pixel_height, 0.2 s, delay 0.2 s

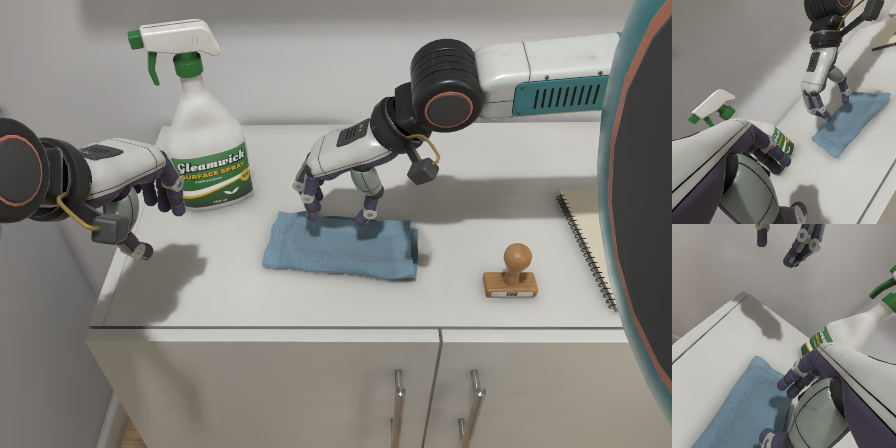R -13 527 535, -6 100 1, -98 -6 19, 45, tips 15 16 122, 21 77 123, 4 77 123, -13 77 120, -28 79 107. L -193 432 425, 5 99 13, -34 14 -93, 42, tips 15 -19 122, 21 -76 123, 4 -77 123, -12 -77 119, -27 -79 107. Camera 589, -2 71 70, 100 3 0

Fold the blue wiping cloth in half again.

R391218064501494509490t500506500i500496500m500495500r500496500l500495501 L157225157500500500501t500500500i500500500m500501500r500500500l500500500
